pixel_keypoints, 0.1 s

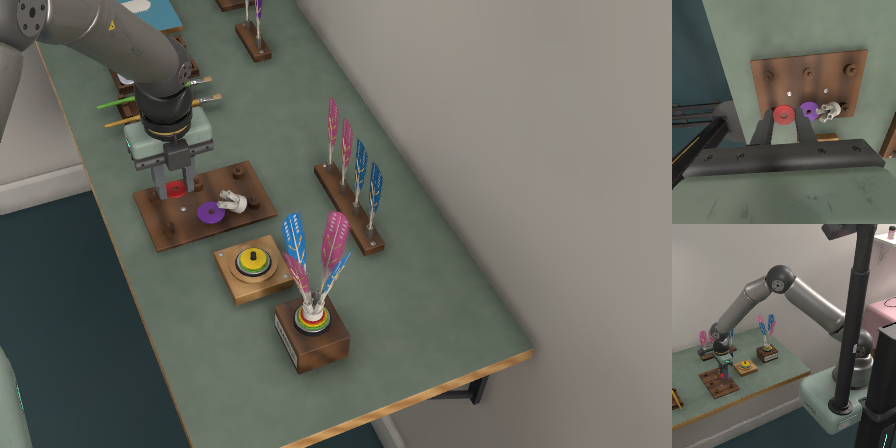R -234 -56 1314, -5 65 76, 91 -29 31, 30. Camera 1873, 5 -65 -76

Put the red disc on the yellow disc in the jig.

R359380483352474485378463483
